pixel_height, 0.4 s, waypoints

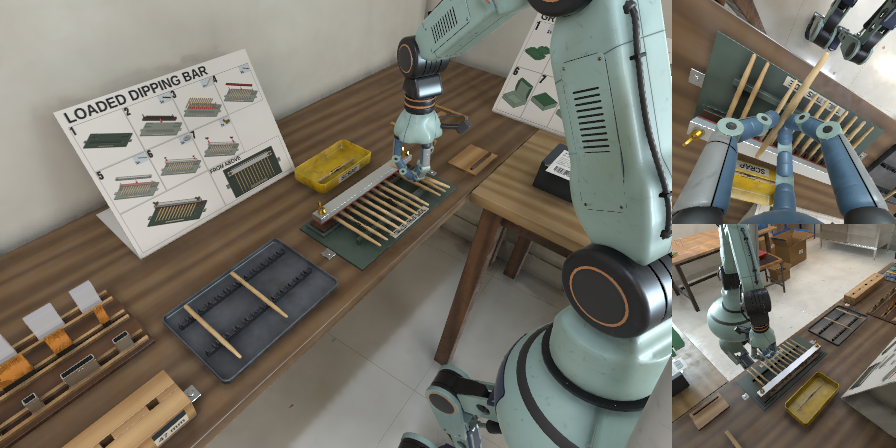R 180 551 762, 7 100 -7, -67 -1 -74, 4, tips 0 -15 147, 6 5 146, -6 5 146. Base. Camera 634, 1 68 73, 100 -2 0

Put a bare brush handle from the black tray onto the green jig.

R417182048500500499496t500507496i493495495m507495496 B500500500
